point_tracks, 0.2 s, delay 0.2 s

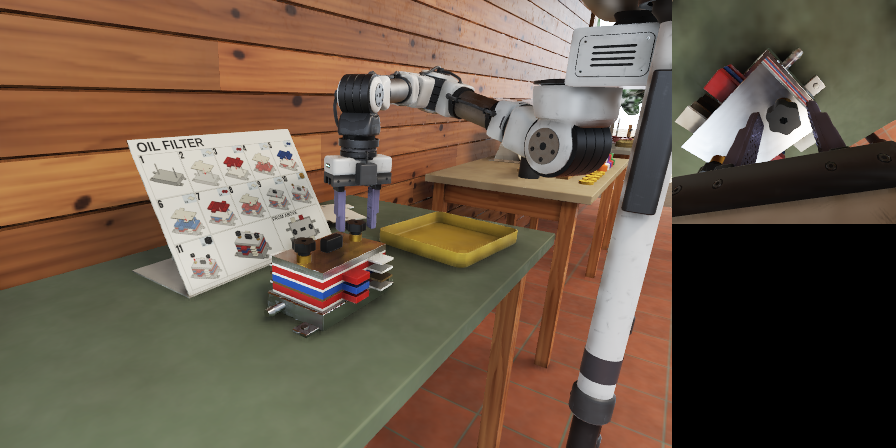R 37 -3 773, -2 96 29, 93 -9 36, 51. Base. Camera 346, 2 -96 -29
0: (357.3, 155.6, 0.739)
1: (337.2, 223.3, 0.760)
2: (372.5, 219.9, 0.786)
base: (0.000, 0.000, 0.000)

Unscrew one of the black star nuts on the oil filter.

0: (357.5, 156.2, 0.739)
1: (343.9, 223.2, 0.765)
2: (366.2, 221.1, 0.781)
